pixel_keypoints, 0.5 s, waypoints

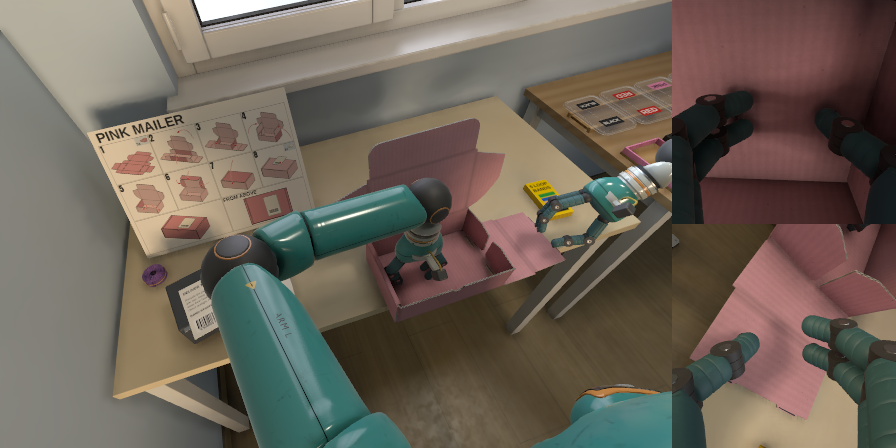R 442 17 697, -65 56 51, -69 -72 -7, 31, tips 0 -27 145, 12 21 146, -12 21 146. L 163 107 714, 8 61 79, -95 29 -12, 45, tips 0 32 145, 12 -30 146, -12 -31 147. Base. Camera 657, -8 -62 -78

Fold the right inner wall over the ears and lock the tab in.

R786468521731528523724518490t500503500i500503501m500502501 L581531514559586512590570513t500498500i500493502m500497501 B500500500
